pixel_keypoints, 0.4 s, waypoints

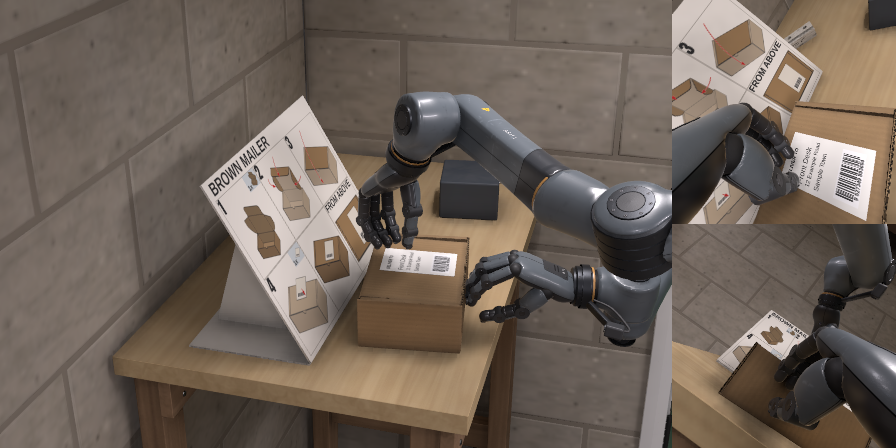R 216 120 1452, -80 50 33, -59 -76 -28, 19, tips 17 29 124, 25 64 124, 6 65 125, -14 65 121. L 97 20 1493, 14 95 28, 62 14 -77, 16, tips 17 -30 123, 25 -63 125, 6 -63 125, -14 -63 121. Base. Camera 773, -2 -91 -42

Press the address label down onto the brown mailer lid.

R715560499651632499638606499t500500500i500499500m500500499r500500500 L552405500571520499553515501t501499500i500500500m500499500r500500500
